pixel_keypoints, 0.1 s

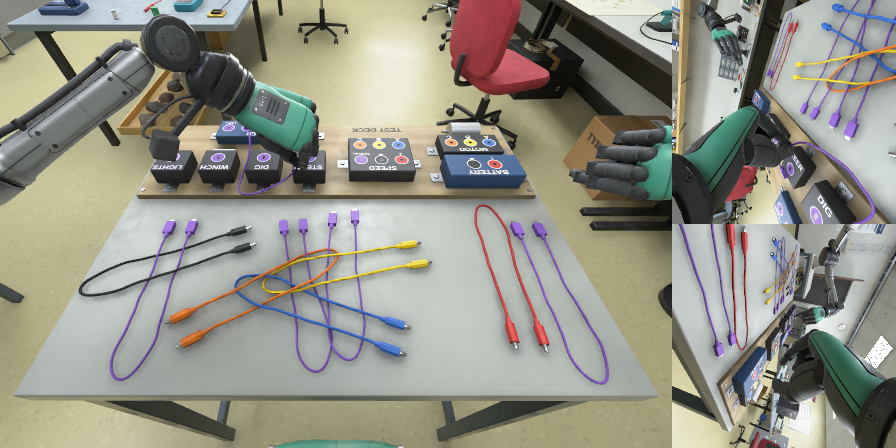R 345 -71 406, -21 -26 94, -97 20 -16, 12, tips 15 27 124, 15 66 125, 7 43 74, -10 40 66, -21 39 60. L -57 -99 481, 11 25 96, -96 -23 17, 0, tips 16 -41 125, 18 -50 125, 7 -45 62, -10 -43 56, -22 -41 51. Base. Head 0 40. Camera 400, 0 -64 -77

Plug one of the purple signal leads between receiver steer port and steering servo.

R868438500t500500500i500500500m499500500r500499500l500500500 L443360514t501483493i502517493m500500500r500500500l501501501 B500500500 E501500
